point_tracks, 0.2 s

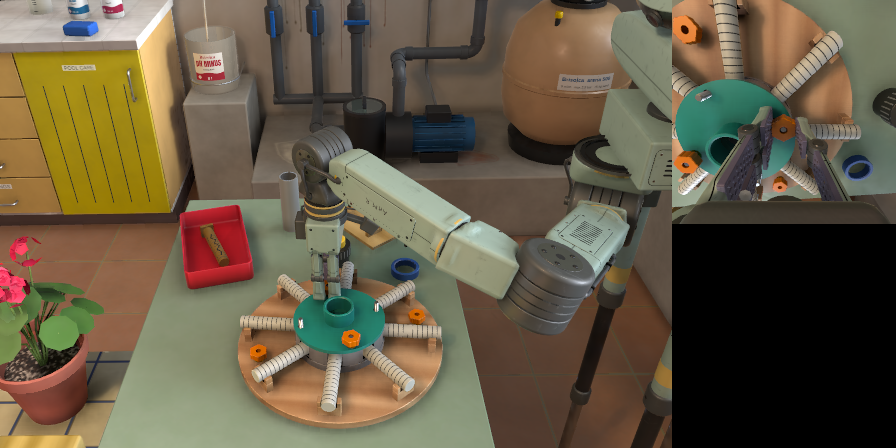R -13 100 1078, 3 83 56, 10 -56 82, 26. Base. Camera 775, -2 -83 -56
0: (324.6, 223.7, 1.011)
1: (325.5, 291.2, 1.059)
2: (328.6, 273.9, 1.097)
base: (0.000, 0.000, 0.000)

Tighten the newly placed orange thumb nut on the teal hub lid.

0: (324.6, 223.7, 1.010)
1: (324.8, 294.2, 1.053)
2: (329.2, 271.2, 1.103)
